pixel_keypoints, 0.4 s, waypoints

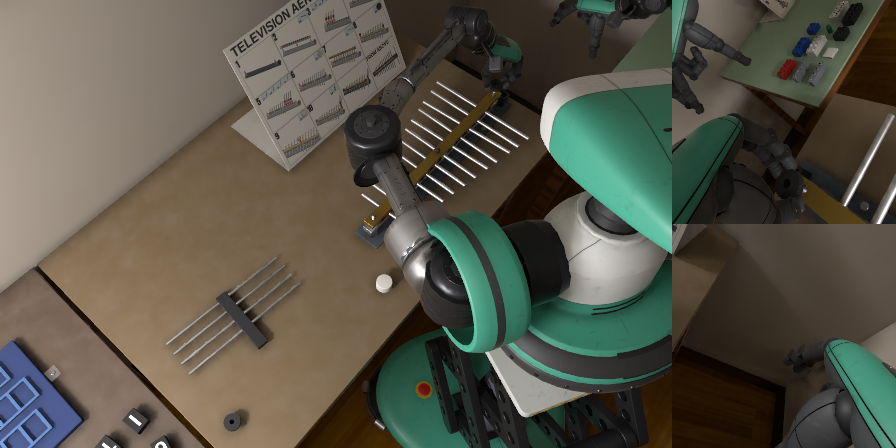R 542 -425 1261, -5 42 90, -59 -75 32, 96, tips 15 -12 123, 23 106 124, 6 106 125, -10 40 66, -22 39 60. L 356 -311 1230, 3 48 88, -95 29 -13, 22, tips 15 -29 124, 24 -65 125, 6 -66 125, -10 -42 56, -22 -42 51. Base. Camera 1835, 0 -48 -87

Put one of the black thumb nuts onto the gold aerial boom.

R761158499t501500500i499499500m500500500r500500500l500500500 L672230503653294504664288503t501485496i499507498m500509497r500500500l500500500 B500500500
